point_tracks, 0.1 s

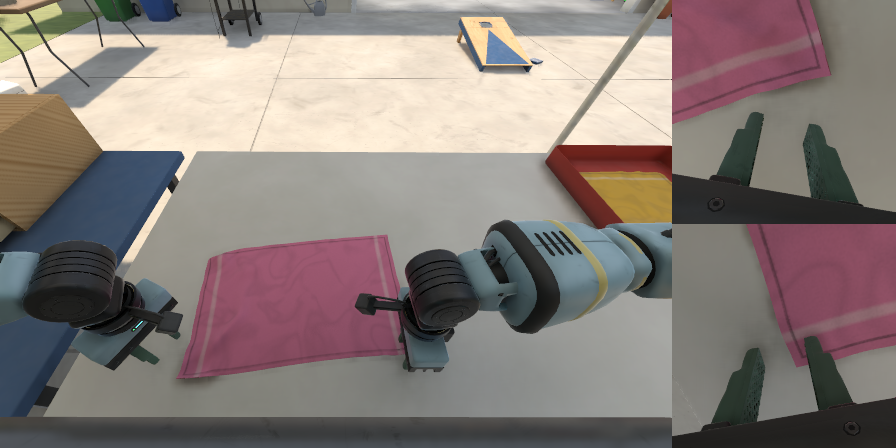R 126 223 471, 0 70 71, 0 -71 70, 34. L -300 208 459, 0 68 73, -43 66 -62, 34. Base. Head 0 50. Camera 530, 0 -64 -77
0: (421.9, 319.1, 0.386)
1: (409.4, 366.3, 0.452)
2: (403.6, 334.2, 0.490)
10: (119.6, 313.1, 0.372)
11: (147.0, 359.1, 0.442)
12: (173.4, 329.4, 0.476)
base: (0.000, 0.000, 0.000)
head: (0.001, 0.873)

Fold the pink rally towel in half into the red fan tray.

0: (423.7, 321.6, 0.383)
1: (411.6, 372.5, 0.444)
2: (405.5, 340.0, 0.484)
10: (112.2, 306.6, 0.363)
11: (140.0, 355.4, 0.433)
12: (169.1, 325.2, 0.467)
